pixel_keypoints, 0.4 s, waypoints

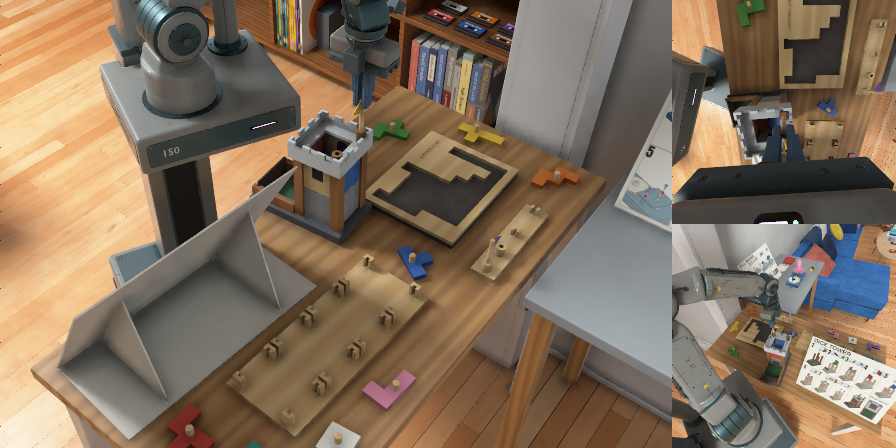R 46 -218 1359, -2 72 69, 84 39 -38, 7. Base. Camera 1079, 1 -71 -71

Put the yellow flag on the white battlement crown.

R528234509520321507530326509 B500500500
